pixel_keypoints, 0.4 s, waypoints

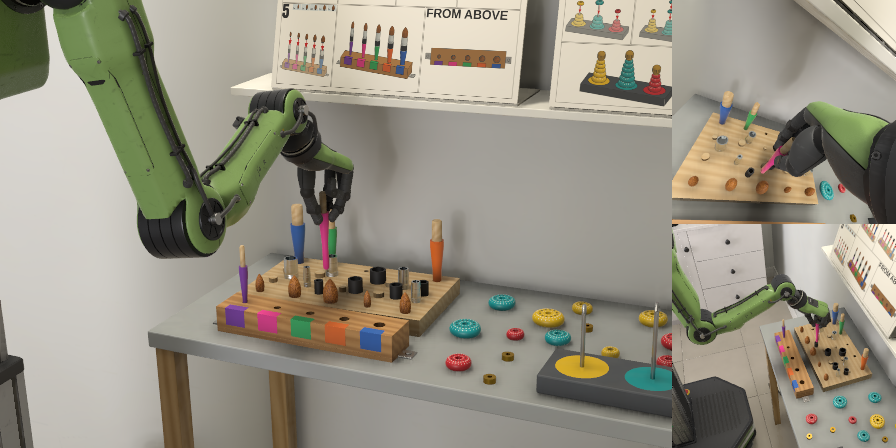R -20 -16 1770, 2 92 39, 68 -30 67, 8, tips 15 35 124, 24 58 126, 6 57 125, -10 42 56. Base. Camera 707, -3 -95 -31

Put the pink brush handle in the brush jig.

R444409468443521470451515468t502515495i498490497m500493497r500500500 B500500500
